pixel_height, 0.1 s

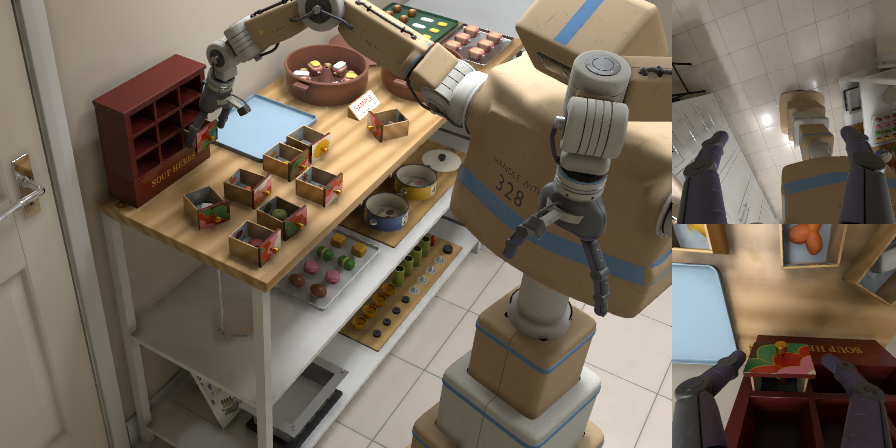R -262 1044 1639, -26 96 15, -53 -1 -85, 88, tips 0 -53 146, 0 52 147. L 319 739 828, 0 100 0, -68 0 73, 126, tips 0 75 146, 0 -74 147. Base. Camera 1158, 2 62 78, 100 -4 0

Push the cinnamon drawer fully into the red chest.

R209136118500487499501t500499500i500501500 L553276418 B500500500
